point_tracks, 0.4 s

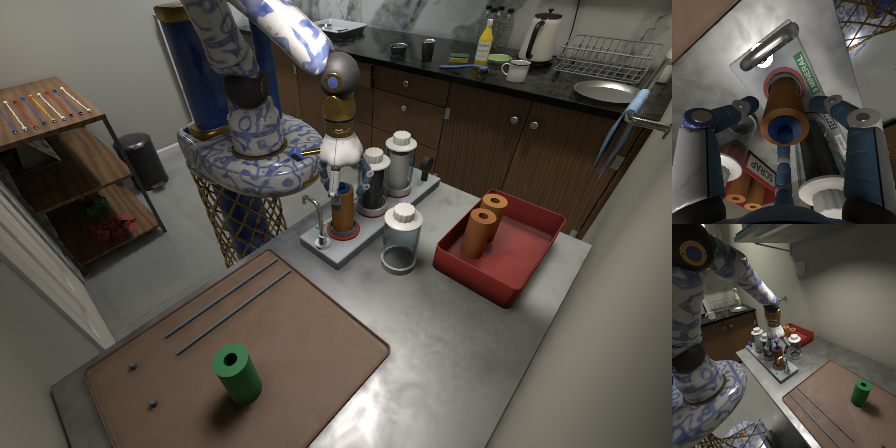R 14 -68 729, 4 74 67, 27 -65 71, 65, tips 0 -40 146, 35 20 146, -35 20 146. Base. Camera 582, -4 -74 -67
0: (339.5, 143.9, 0.648)
1: (336.0, 204.1, 0.699)
2: (345.7, 181.7, 0.759)
3: (0.000, -0.040, 0.146)
4: (0.035, 0.020, 0.146)
5: (-0.035, 0.020, 0.146)
base: (0.000, 0.000, 0.000)

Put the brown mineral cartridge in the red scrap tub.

0: (339.5, 143.8, 0.648)
1: (337.1, 201.5, 0.705)
2: (344.7, 183.9, 0.752)
3: (0.000, -0.029, 0.145)
4: (0.024, 0.014, 0.144)
5: (-0.023, 0.014, 0.144)
